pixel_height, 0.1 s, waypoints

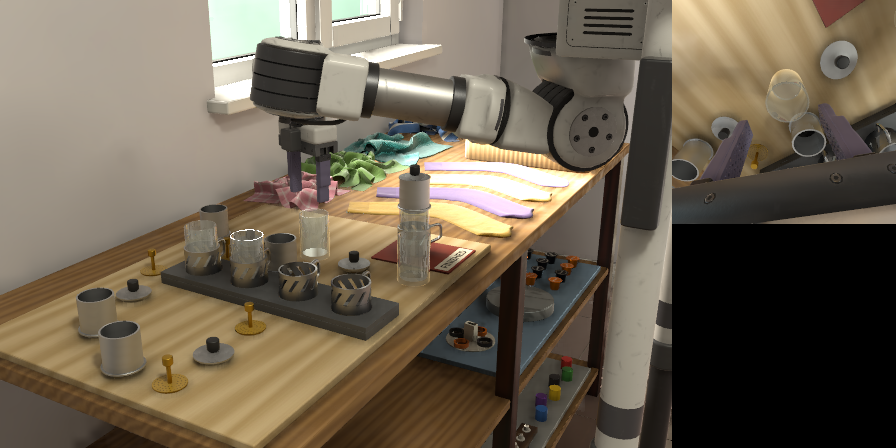R -56 401 1321, 0 100 0, 61 0 -79, 71. Base. Camera 540, -1 33 94, 100 2 0

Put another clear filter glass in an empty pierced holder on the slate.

R313215091501500500500 B500500500
